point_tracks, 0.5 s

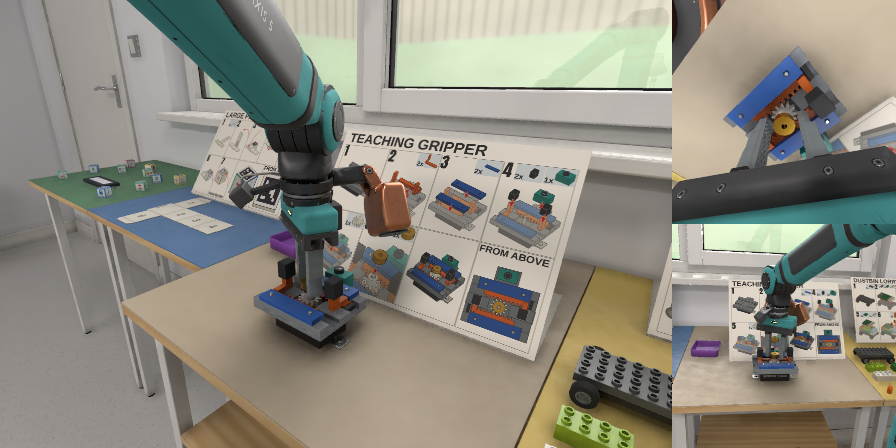R -38 81 558, 0 94 35, -37 -32 87, 34. Camera 351, -1 -94 -35
0: (306.0, 199.5, 0.517)
1: (314.6, 288.6, 0.534)
2: (302.8, 271.6, 0.582)

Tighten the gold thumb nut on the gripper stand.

0: (305.5, 199.0, 0.517)
1: (327.1, 278.3, 0.561)
2: (289.2, 280.1, 0.556)
